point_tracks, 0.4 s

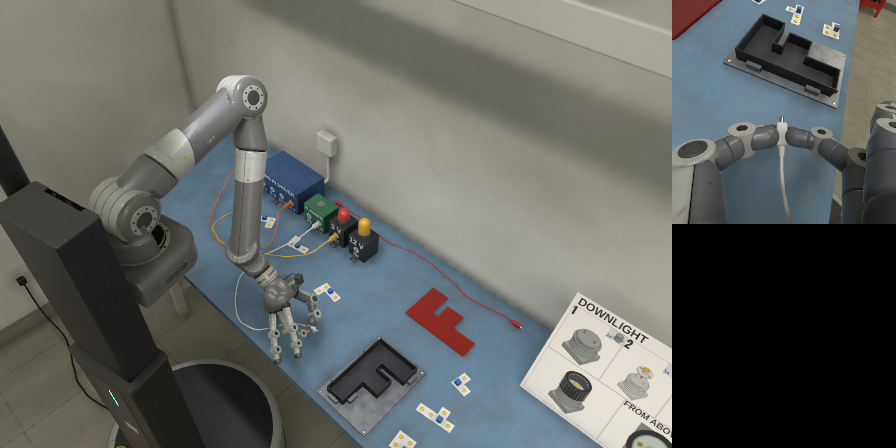R -66 283 1475, 63 76 14, -46 52 -72, 6, tips 0 -17 157, 30 108 170, 0 11 159, -30 125 156. Base. Camera 1324, -1 -71 -71
0: (281.8, 294.6, 1.459)
1: (312.7, 324.6, 1.485)
2: (308.1, 330.7, 1.466)
3: (0.000, -0.017, 0.157)
4: (0.030, 0.108, 0.170)
5: (0.000, 0.011, 0.159)
6: (-0.030, 0.125, 0.156)
base: (0.000, 0.000, 0.000)

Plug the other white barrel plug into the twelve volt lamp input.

0: (284.1, 282.1, 1.490)
1: (317.5, 305.2, 1.530)
2: (316.0, 310.1, 1.514)
3: (0.000, -0.004, 0.150)
4: (0.030, 0.113, 0.166)
5: (0.000, -0.009, 0.148)
